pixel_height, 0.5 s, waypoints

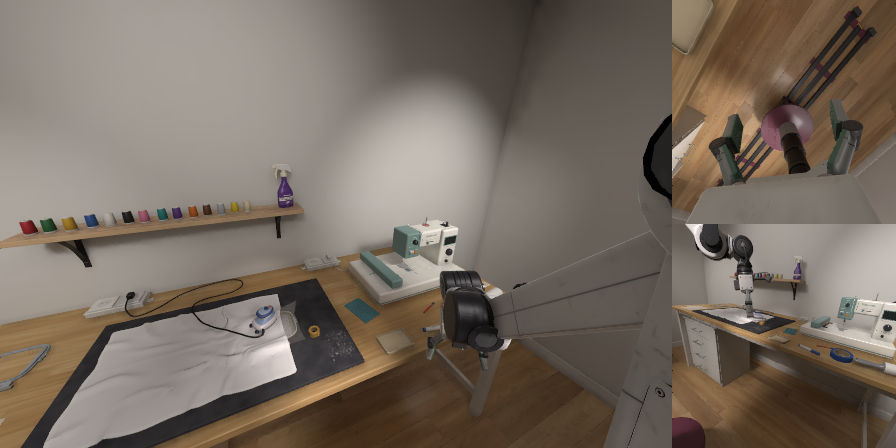R 322 555 448, 17 98 6, 93 -14 -34, 112. Base. Camera 743, 0 34 94, 100 0 0

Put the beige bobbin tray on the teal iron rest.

R403332134526567488500
